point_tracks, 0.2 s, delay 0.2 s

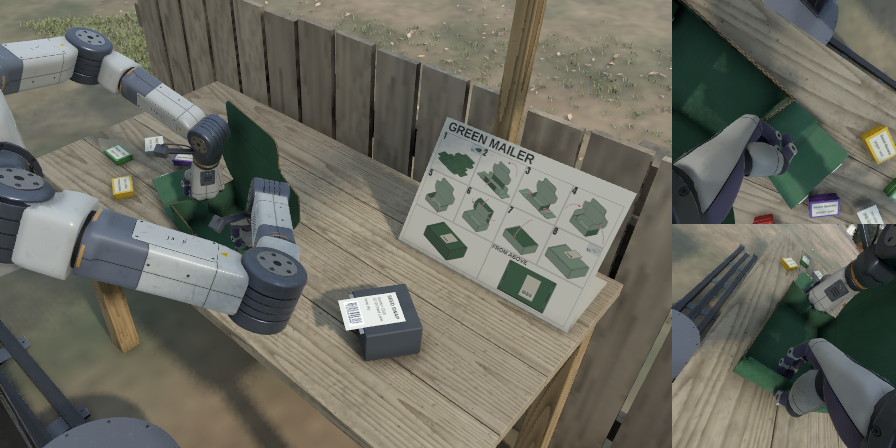R -186 67 1336, 5 81 58, -55 -47 70, 17, tips 14 31 123, 24 62 123, 6 63 123, -10 43 56, -22 41 51. L -351 -98 1512, -42 -7 91, -14 -98 -14, 0, tips 35 -65 102, 21 -42 64, 6 -40 63, -10 -38 59, -21 -38 54. Base. Camera 956, -1 -77 -64
0: (241.0, 208.0, 1.266)
1: (252.6, 258.1, 1.323)
2: (245.0, 249.6, 1.349)
3: (0.014, 0.031, 0.123)
4: (0.024, 0.062, 0.123)
5: (0.006, 0.063, 0.123)
6: (-0.010, 0.043, 0.056)
7: (-0.022, 0.041, 0.051)
10: (202.0, 183.4, 1.404)
11: (190.5, 178.9, 1.511)
12: (191.9, 187.0, 1.514)
13: (0.035, -0.065, 0.102)
14: (0.021, -0.042, 0.064)
15: (0.006, -0.040, 0.063)
16: (-0.010, -0.038, 0.059)
17: (-0.021, -0.038, 0.054)
base: (0.000, 0.000, 0.000)

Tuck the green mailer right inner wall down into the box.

0: (246.7, 212.6, 1.255)
1: (252.5, 257.0, 1.330)
2: (248.1, 251.3, 1.342)
3: (0.020, 0.070, 0.104)
4: (0.021, 0.045, 0.117)
5: (0.005, 0.046, 0.115)
6: (-0.010, 0.041, 0.059)
7: (-0.021, 0.040, 0.055)
10: (202.7, 188.3, 1.415)
11: (190.0, 181.4, 1.521)
12: (191.2, 189.4, 1.524)
13: (0.034, -0.065, 0.101)
16: (-0.010, -0.038, 0.061)
17: (-0.021, -0.038, 0.055)
